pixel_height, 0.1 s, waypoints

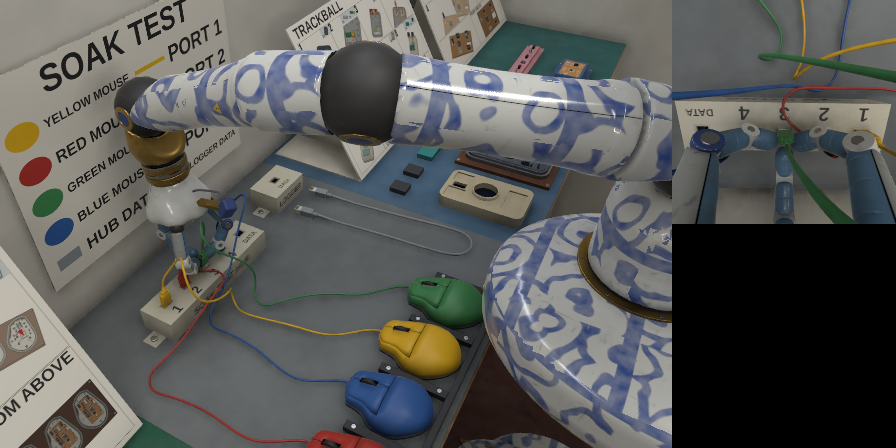R -206 628 657, 13 99 -7, -85 7 -53, 10, tips 0 -15 134, 12 10 134, -6 4 131. Base. Camera 675, 0 65 76, 100 0 0

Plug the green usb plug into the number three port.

R197259047500500500512t500497499i505499498m490505502 B500501500
